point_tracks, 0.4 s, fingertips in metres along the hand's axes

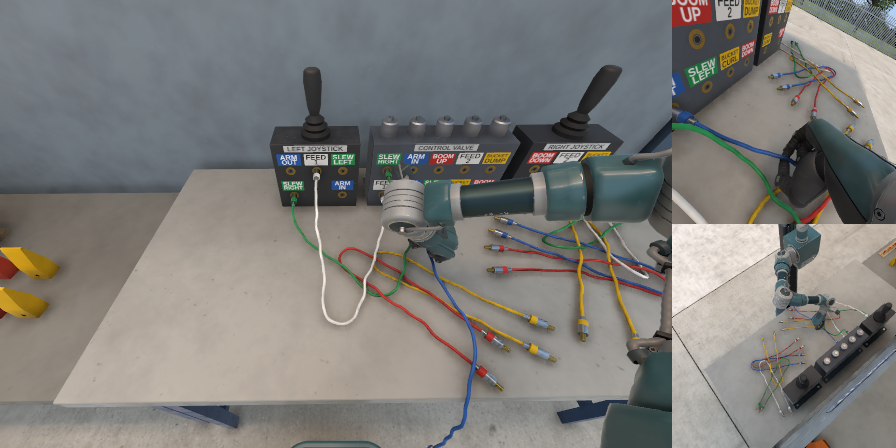R 206 55 612, -5 48 88, 100 3 4, 0, tips 18 39 105, 20 48 107, 6 45 62, -10 43 56, -22 42 51. Base. Head 0 47. Camera 521, 0 -68 -73
0: (444.6, 222.0, 0.507)
1: (418.9, 246.5, 0.612)
2: (427.3, 246.6, 0.613)
3 thumb: (0.018, 0.039, 0.105)
4 index: (0.020, 0.048, 0.107)
5 middle: (0.006, 0.045, 0.062)
6 ring: (-0.010, 0.043, 0.056)
7 little: (-0.022, 0.042, 0.051)
base: (0.000, 0.000, 0.000)
head: (-0.001, 0.821)

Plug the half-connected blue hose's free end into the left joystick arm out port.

0: (446.0, 220.4, 0.498)
1: (419.7, 245.6, 0.603)
2: (428.2, 245.8, 0.604)
3 thumb: (0.020, 0.054, 0.096)
4 index: (0.023, 0.035, 0.097)
5 middle: (0.006, 0.045, 0.063)
6 ring: (-0.010, 0.044, 0.056)
7 little: (-0.021, 0.042, 0.050)
